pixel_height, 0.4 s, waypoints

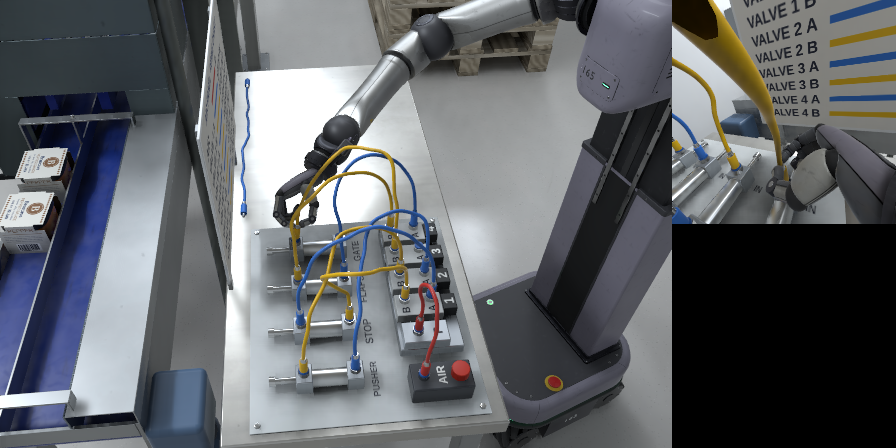R -77 813 755, 8 53 -84, -100 0 -10, 1, tips 14 28 91, 15 47 93, 6 36 62, -8 34 55. Base. Camera 893, -1 73 69, 100 1 0

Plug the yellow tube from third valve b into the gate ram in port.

R294230078500500500499t501510495i502490494m500500497r500500497 B500500500
